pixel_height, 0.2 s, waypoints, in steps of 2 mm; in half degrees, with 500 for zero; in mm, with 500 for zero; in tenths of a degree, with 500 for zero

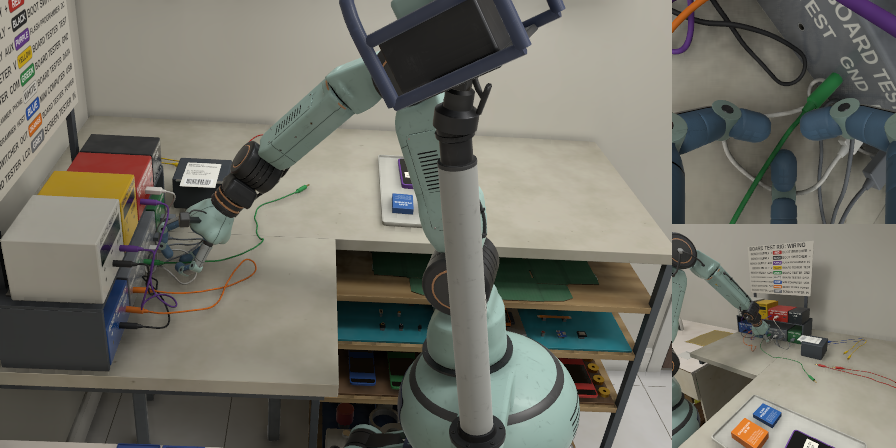R -257 802 1187, -60 79 -12, -37 -14 92, 23, tips 0 -18 133, 18 10 133, -17 9 132. Base. Camera 1683, 3 51 86, 100 -6 0

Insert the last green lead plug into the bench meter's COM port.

R194258443496512492497t500500500i498499500m501500500
